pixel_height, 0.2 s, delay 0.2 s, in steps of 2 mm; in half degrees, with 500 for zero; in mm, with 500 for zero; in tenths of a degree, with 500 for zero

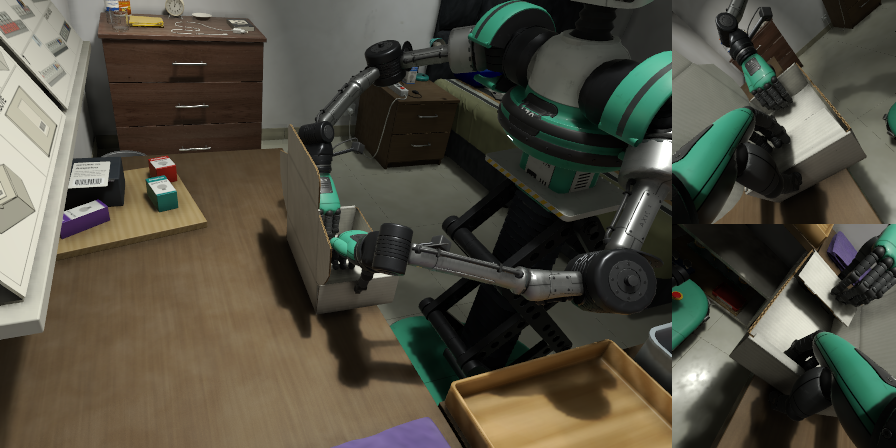R 39 623 888, -7 100 7, 34 9 -94, 31, tips 15 24 124, 21 70 125, 4 69 125, -12 70 121, -28 72 109. L 97 571 677, -7 98 19, 31 20 -93, 42, tips 15 -17 125, 21 -73 126, 5 -75 126, -12 -74 122, -27 -76 110. Base. Camera 1402, 6 56 83, 99 -11 0

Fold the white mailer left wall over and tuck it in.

R322232386501500500506t500500500i500511502m500500500r500499500l500500500 L351283406479500493490t500493499i500504499m500503499r500506500l500507500 B500500500
